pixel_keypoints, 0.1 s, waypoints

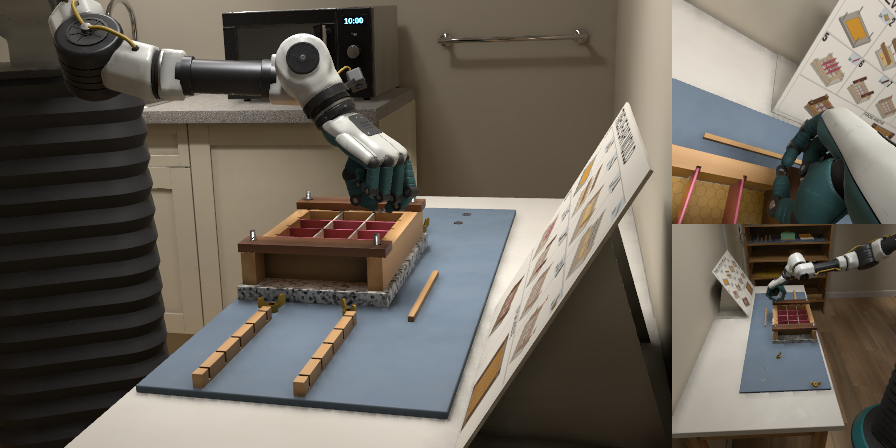R 60 -13 1165, 4 97 25, 84 11 -54, 3, tips 17 33 107, 18 59 108, 6 44 67, -10 41 60, -22 40 55. Base. Camera 387, -4 -97 -24

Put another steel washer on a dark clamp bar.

R537364464533501464546504465t500502499i500497498m500500500r500500499l501500500 B500500500
